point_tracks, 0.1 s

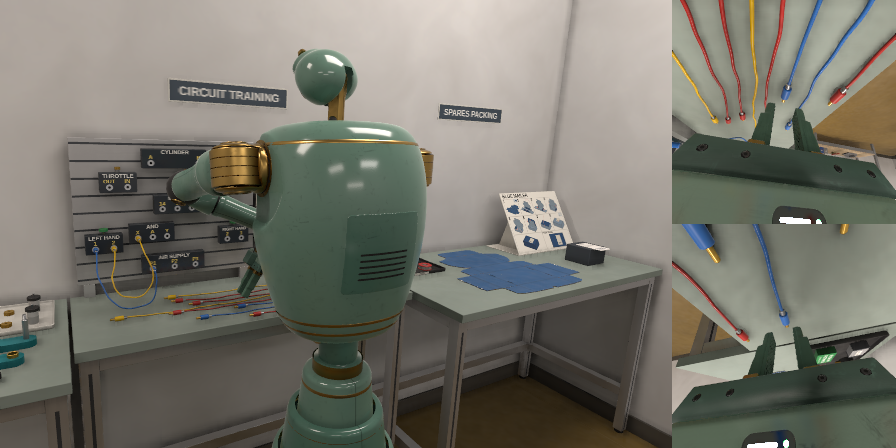R 114 168 1567, 40 81 44, -51 -20 84, 26. L -268 196 1337, -47 88 -9, 53 19 -83, 26. Base. Camera 523, 5 -98 -20
0: (355.2, 244.6, 1.514)
1: (372.4, 274.3, 1.548)
2: (364.7, 270.3, 1.586)
10: (262.7, 253.9, 1.348)
11: (245.8, 292.9, 1.318)
12: (240.1, 288.0, 1.356)
base: (0.000, 0.000, 0.000)

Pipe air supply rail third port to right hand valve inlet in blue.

0: (355.0, 245.4, 1.515)
1: (372.2, 275.0, 1.549)
2: (364.5, 271.0, 1.587)
10: (262.8, 254.7, 1.349)
11: (245.9, 293.8, 1.319)
12: (240.2, 288.8, 1.357)
